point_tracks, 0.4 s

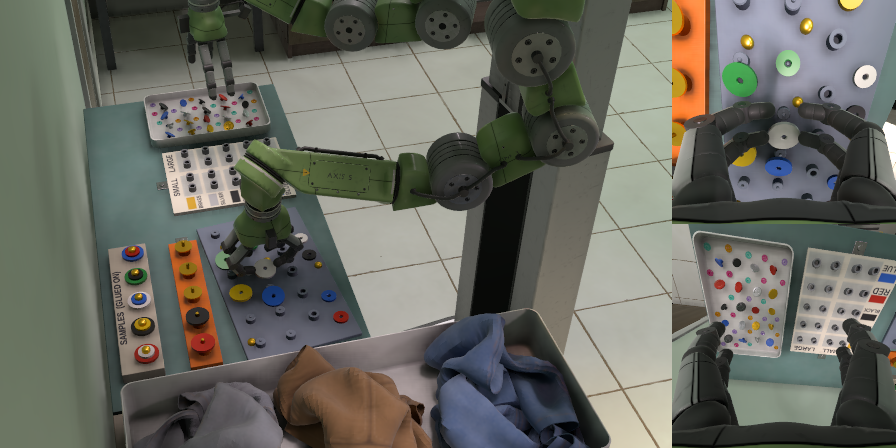R -252 -303 1917, 0 76 65, 38 60 -70, 126, tips 18 -74 147, 18 74 147, -18 74 147, -18 -74 147. L -133 67 1691, -9 61 79, 92 -26 30, 22, tips 18 21 129, 18 -17 128, -18 -24 130, -18 24 131. Base. Camera 1174, 0 -76 -65
0: (204.5, 18.1, 1.840)
1: (199.3, 54.8, 1.969)
2: (220.5, 90.2, 1.866)
3: (0.018, -0.074, 0.147)
4: (0.018, 0.074, 0.147)
5: (-0.018, 0.074, 0.147)
6: (-0.018, -0.074, 0.147)
10: (261.4, 219.2, 1.596)
11: (270.7, 257.7, 1.697)
12: (248.7, 264.1, 1.684)
13: (0.018, 0.021, 0.129)
14: (0.018, -0.017, 0.128)
15: (-0.018, -0.024, 0.130)
16: (-0.018, 0.024, 0.131)
base: (0.000, 0.000, 0.000)

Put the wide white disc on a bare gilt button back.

0: (204.6, 18.1, 1.840)
1: (199.4, 54.8, 1.969)
2: (220.6, 90.2, 1.866)
10: (228.2, 215.4, 1.569)
11: (242.2, 260.8, 1.661)
12: (219.5, 267.3, 1.648)
13: (0.018, 0.021, 0.130)
15: (-0.018, -0.019, 0.129)
16: (-0.018, 0.019, 0.129)
